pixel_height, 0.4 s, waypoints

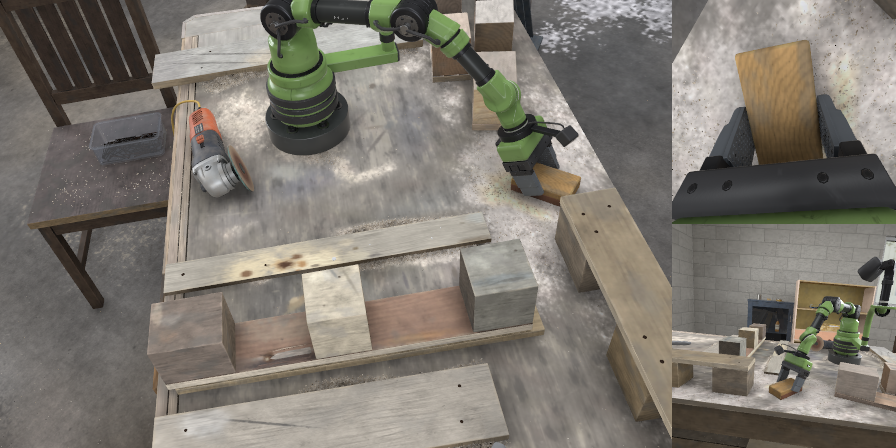R 265 895 888, 39 88 -26, -56 0 -83, 63. Camera 921, -9 74 67, 99 13 0

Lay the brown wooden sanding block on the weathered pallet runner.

R540170040500500500490
